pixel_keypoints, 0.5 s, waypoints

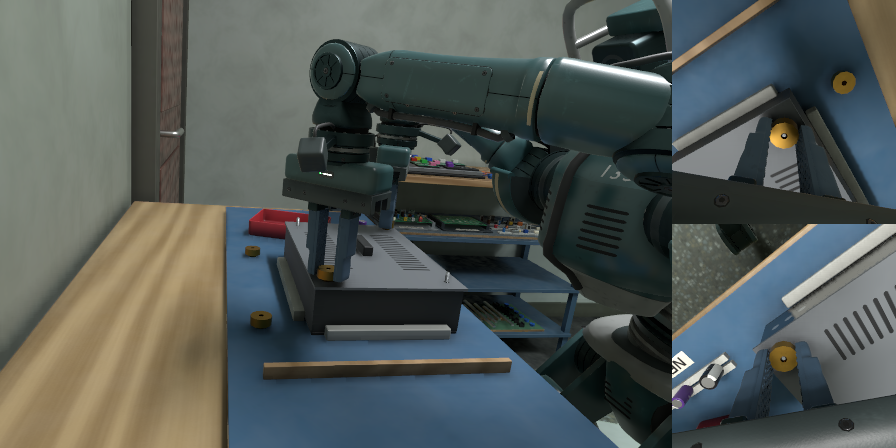R 83 -9 818, -10 96 24, -18 22 -96, 22. L -8 47 562, -9 97 24, -85 -21 48, 23. Base. Camera 272, 10 -96 -24

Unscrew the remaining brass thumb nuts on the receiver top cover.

R559382500545489483556493519 L502405498485564471500561528 B499500500
